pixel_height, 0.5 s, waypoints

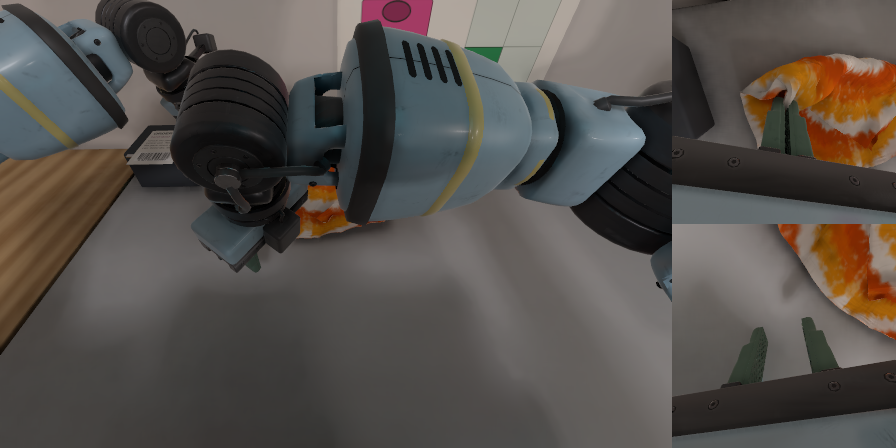R -91 295 250, -11 95 29, 58 -17 80, 38. L -168 276 471, 25 90 36, 91 -9 -41, 2. Base. Head 0 45. Camera 361, 0 71 71, 100 0 0

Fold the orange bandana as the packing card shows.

R256247061500535505503 L239146083500507503498
